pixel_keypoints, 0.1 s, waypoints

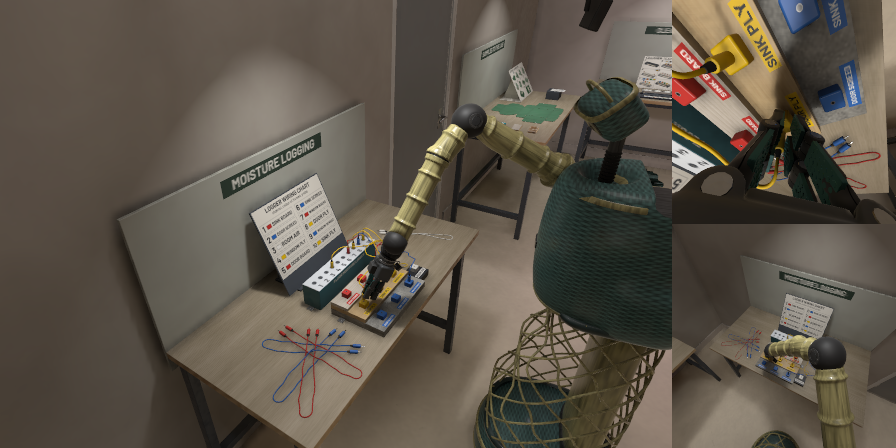R 127 258 1611, -35 84 42, 18 50 -85, 11. Base. Camera 1166, -5 -85 -52

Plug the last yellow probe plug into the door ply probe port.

R545565502532602499534607505 B500500500
